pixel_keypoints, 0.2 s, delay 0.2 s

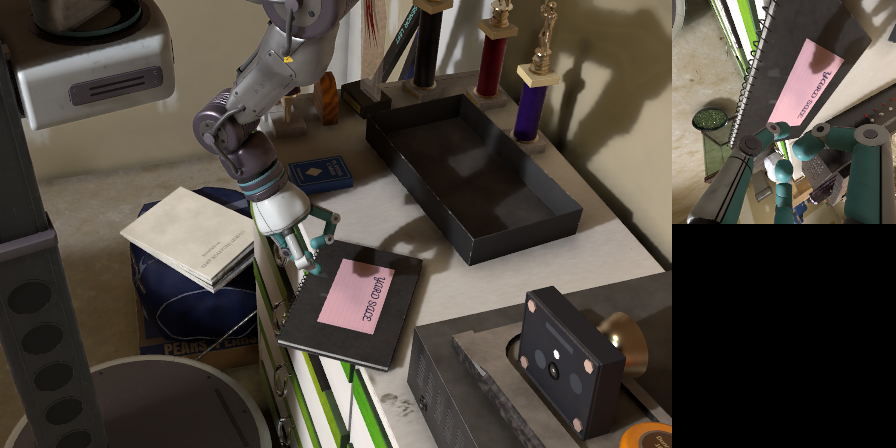R -26 56 1072, 47 79 39, 79 -17 -59, 8, tips 0 0 123, 14 8 91, -14 8 91. Camera 801, 3 -76 -65

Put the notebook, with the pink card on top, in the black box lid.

R411472528450579524465574524i500499500m500500500
